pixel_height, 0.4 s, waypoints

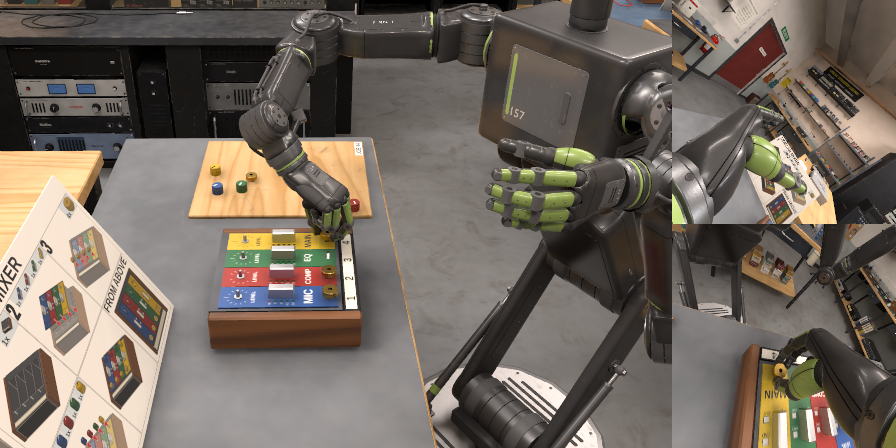R -4 686 1011, 1 100 1, 94 -1 -35, 18, tips 14 30 124, 24 63 125, 7 63 125, -10 40 65, -21 39 59. L 195 363 675, -95 -9 29, 28 13 95, 96, tips 15 12 123, 21 -106 124, 4 -106 125, -13 -107 122, -28 -104 102. Base. Camera 782, 1 55 83, 100 -2 0

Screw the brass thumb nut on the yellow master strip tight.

R327229095500595501485t502514497i499494499m499494498r500500496l501501496 L503160419500500500500 B500500500
